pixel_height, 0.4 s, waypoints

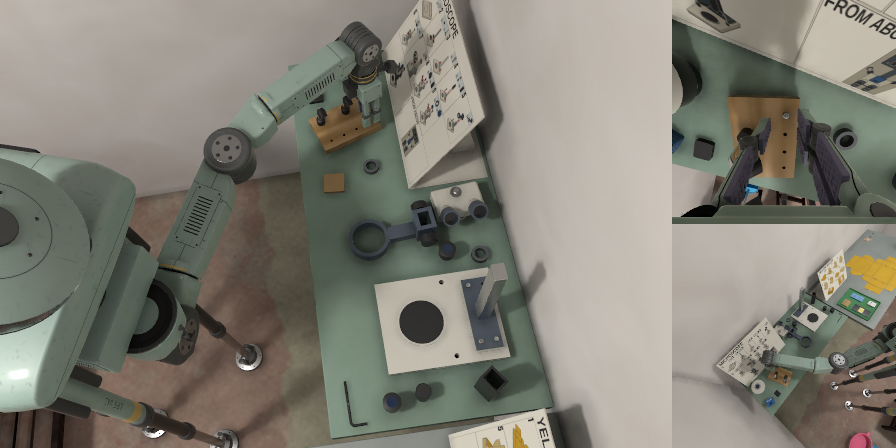R -46 1228 868, 0 100 0, 46 0 -89, 34. Base. Camera 1295, -9 90 42, 100 10 0

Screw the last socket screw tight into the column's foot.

R367118038500500500500 B500500500
